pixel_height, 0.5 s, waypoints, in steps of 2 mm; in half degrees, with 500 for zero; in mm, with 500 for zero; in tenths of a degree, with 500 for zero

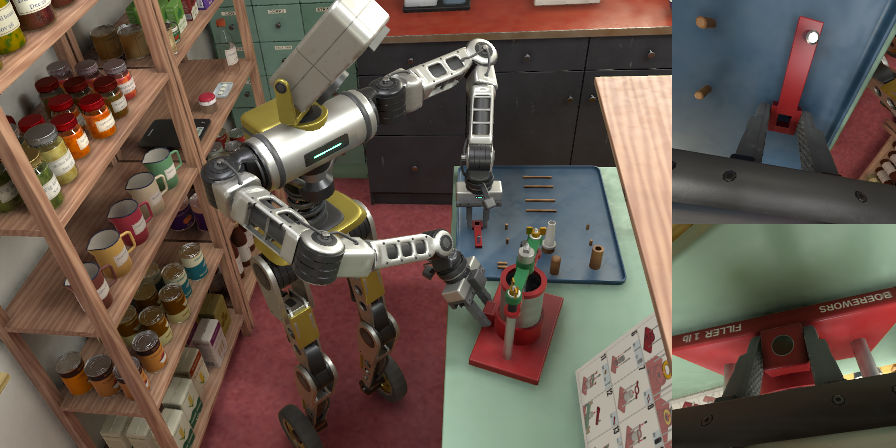R 210 1113 940, 52 82 -25, 44 0 90, 39. L 241 1133 1262, 0 100 0, -99 0 11, 28. Base. Camera 2031, -7 65 75, 99 11 0

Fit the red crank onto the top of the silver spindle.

R486312460500501500488 L477219459499501500490
